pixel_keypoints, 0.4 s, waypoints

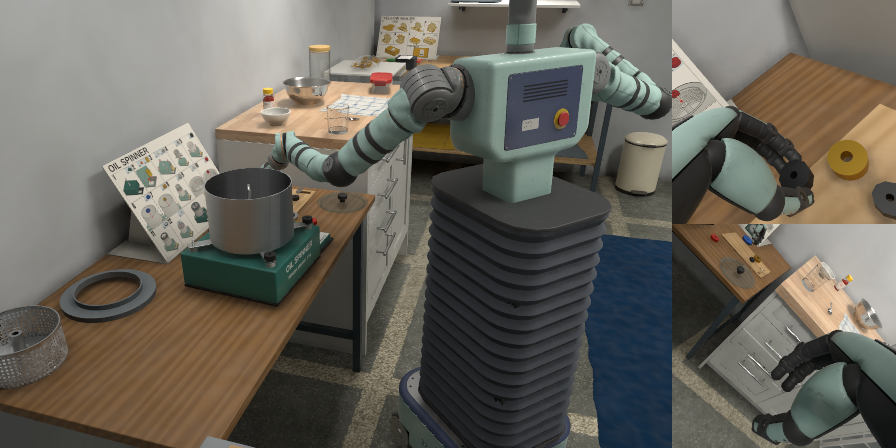R 632 -402 1796, 1 90 44, -95 -13 29, 33, tips 12 16 105, 21 62 105, 5 62 105. L -198 -123 1842, 16 75 64, 89 16 -42, 20, tips 12 -19 104, 20 -52 105, 5 -52 105. Base. Camera 1501, -1 -90 -43

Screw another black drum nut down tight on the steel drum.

R704250500t500500500m500500500 L437353484450404481446401481t501484496i499507498m499508497 B500500500
